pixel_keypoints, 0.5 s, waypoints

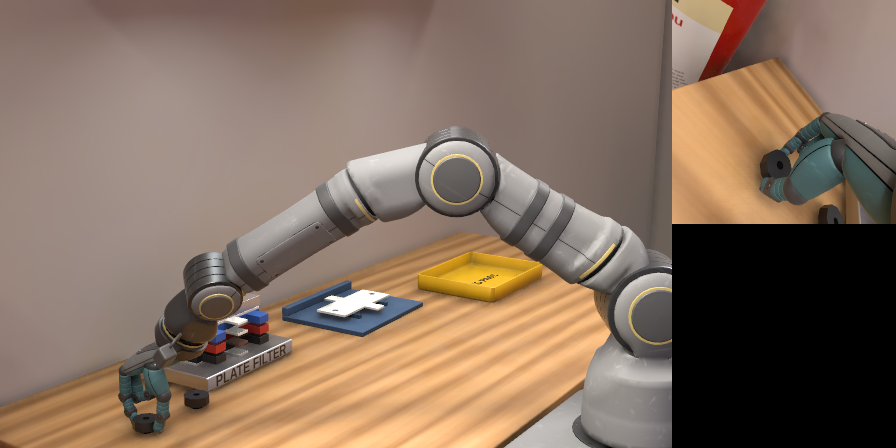R -238 246 1296, 1 97 22, -84 -12 54, 16, tips 13 19 104, 12 59 105, 6 38 52. Base. Camera 1337, 0 -98 -22

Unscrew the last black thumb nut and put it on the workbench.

R306656500323797499298786502t500495500i500505500m500500500 B500500500
